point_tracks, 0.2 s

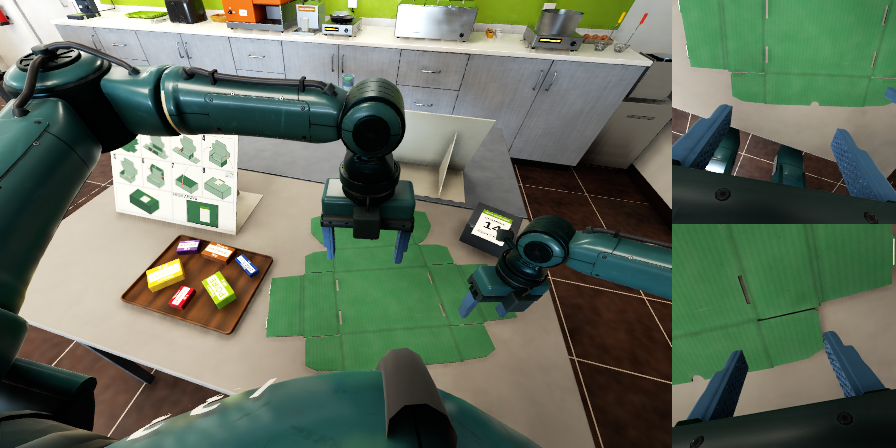R 294 172 553, -7 71 70, 100 0 9, 70. L 43 43 423, 3 71 70, 99 5 -10, 91. Base. Head 12 45. Camera 602, 0 -71 -71
0: (513.5, 274.6, 0.468)
1: (460.7, 309.8, 0.549)
2: (503.3, 308.6, 0.557)
10: (367.4, 188.2, 0.338)
11: (400.3, 253.1, 0.417)
12: (327.4, 248.8, 0.428)
base: (0.000, 0.000, 0.000)
head: (0.211, 0.786)

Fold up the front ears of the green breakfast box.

0: (507.4, 288.1, 0.489)
1: (457.2, 319.9, 0.569)
2: (498.0, 318.1, 0.579)
10: (341.3, 224.7, 0.367)
11: (375.2, 277.1, 0.448)
12: (311.5, 275.8, 0.455)
head: (0.208, 0.784)
